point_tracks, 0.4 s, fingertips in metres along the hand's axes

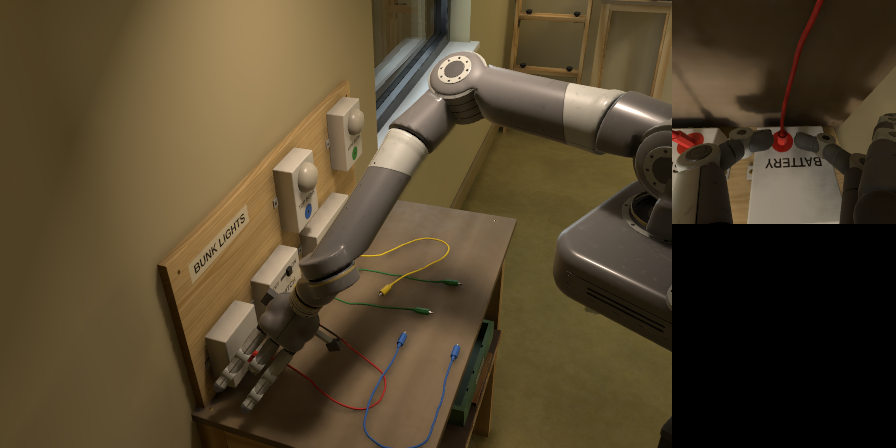R -139 253 1286, -46 64 62, -39 48 -79, 24, tips 0 -25 158, 30 122 160, 0 22 160, -30 120 161. Camera 976, -7 -82 -56
0: (289.1, 320.2, 1.212)
1: (268.3, 347.3, 1.304)
2: (257.4, 361.8, 1.269)
3 thumb: (0.000, -0.025, 0.158)
4 index: (0.030, 0.122, 0.160)
5 middle: (0.000, 0.022, 0.160)
6 ring: (-0.030, 0.120, 0.161)

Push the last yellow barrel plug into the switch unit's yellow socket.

0: (317.3, 294.1, 1.238)
1: (291.1, 326.3, 1.320)
2: (285.1, 340.7, 1.283)
3 thumb: (0.000, -0.025, 0.159)
4 index: (0.030, 0.125, 0.156)
5 middle: (0.000, 0.023, 0.160)
6 ring: (-0.030, 0.123, 0.158)
